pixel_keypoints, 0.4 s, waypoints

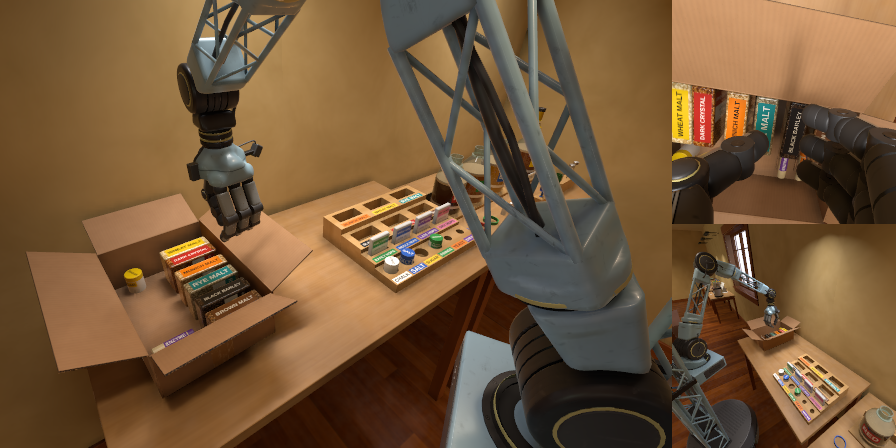R -229 -5 765, -3 84 55, 75 38 -54, 28, tips 0 -27 176, 30 25 178, 0 25 178, -30 25 178. Base. Camera 667, 5 -84 -54

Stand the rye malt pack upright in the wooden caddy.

R363472539366533539377551532t500500500i500499500m500500500r500499500 B500500500
